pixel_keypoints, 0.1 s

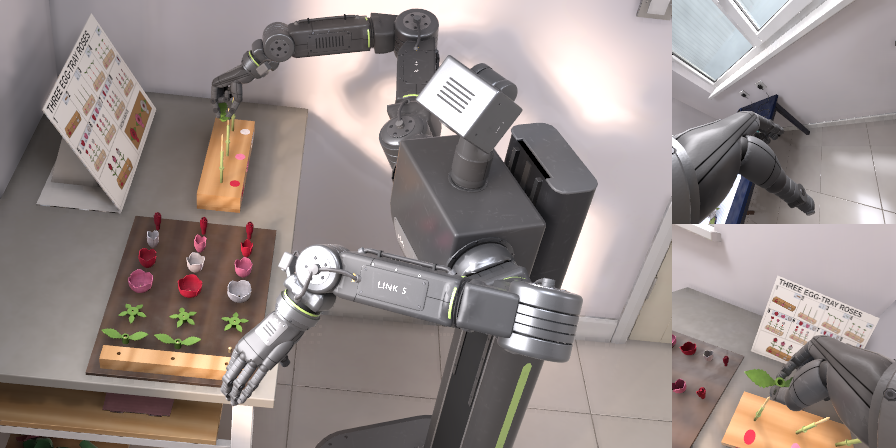R -247 -241 2042, -16 92 35, -97 -21 10, 3, tips 13 28 104, 13 48 105, 6 38 53, -8 36 47, -18 35 43. L -115 218 1345, -10 75 65, 80 -33 50, 81, tips 13 10 103, 18 -89 104, 3 -90 105, -11 -90 102, -24 -88 86. Base. Camera 1402, 10 -75 -65

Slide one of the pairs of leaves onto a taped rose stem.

R395257501391337501384335501t501508497i502492496m500500500r500500500l500500500 L424638500 B500500500
